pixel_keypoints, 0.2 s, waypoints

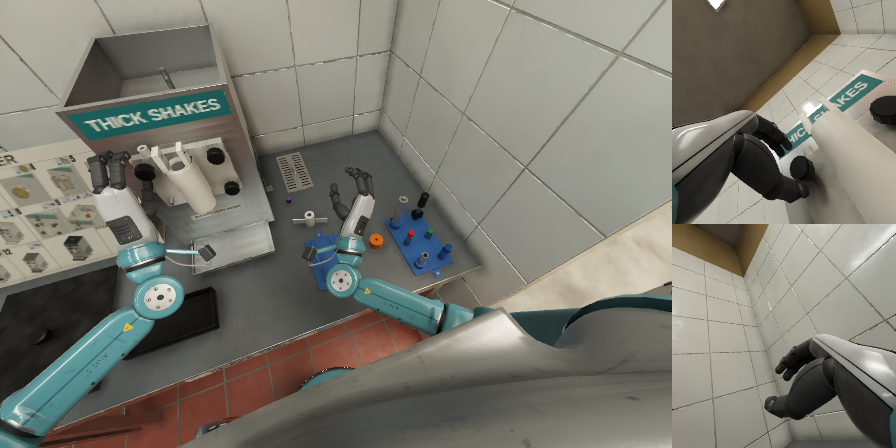R 16 -98 565, -35 -77 53, 72 -59 -38, 35, tips 15 22 125, 24 72 126, 7 72 125. L -355 -93 432, -34 -77 53, 8 54 84, 48, tips 16 -9 125, 24 -71 125, 6 -72 125. Base. Camera 1343, 0 -57 -82

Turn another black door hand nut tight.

R527494501496447504516420499t500500500i500500500m500500500 L289500507306433484287406529t499487500i500500500m500499500 B500499500
